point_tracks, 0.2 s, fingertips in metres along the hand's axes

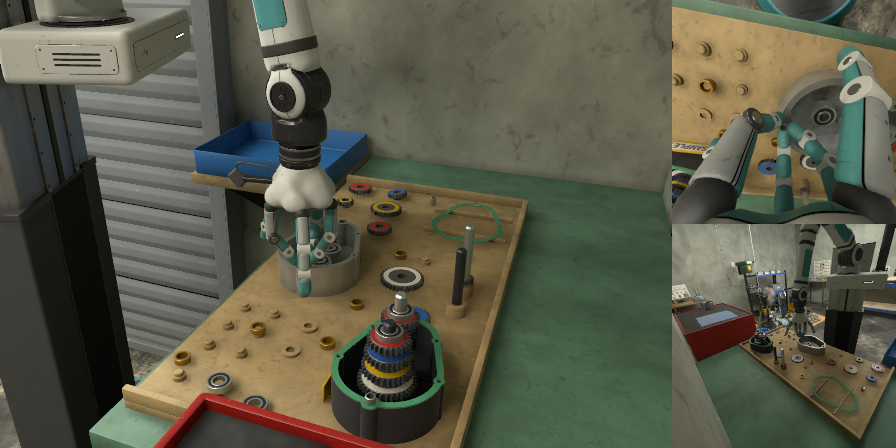R -52 47 930, -1 90 43, 92 -17 36, 8, tips 0 -11 146, 90 -29 145, 7 10 146, -7 10 146, -90 -29 145. Base. Camera 527, 0 -90 -43
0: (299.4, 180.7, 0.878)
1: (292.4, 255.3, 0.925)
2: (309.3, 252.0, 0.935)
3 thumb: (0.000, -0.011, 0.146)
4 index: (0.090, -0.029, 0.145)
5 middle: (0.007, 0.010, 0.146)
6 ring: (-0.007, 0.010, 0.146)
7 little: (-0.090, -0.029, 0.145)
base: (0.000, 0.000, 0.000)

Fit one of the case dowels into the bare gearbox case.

0: (299.4, 181.5, 0.879)
1: (294.7, 255.6, 0.927)
2: (307.0, 253.2, 0.934)
3 thumb: (0.000, -0.005, 0.143)
5 middle: (0.002, 0.005, 0.143)
6 ring: (-0.004, 0.005, 0.143)
